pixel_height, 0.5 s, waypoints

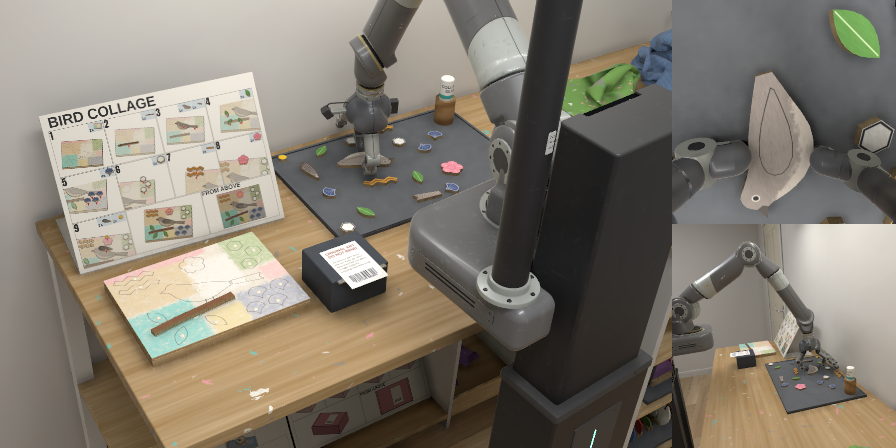R 91 1119 1746, -2 99 12, -20 -12 97, 42, tips 0 -36 159, 30 119 162, 0 29 161, -30 119 161. Base. Camera 1136, 2 60 80, 100 -3 0

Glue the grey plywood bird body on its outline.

R363141060501484501484t500503498i500487509m500494498r500485510 B500500500
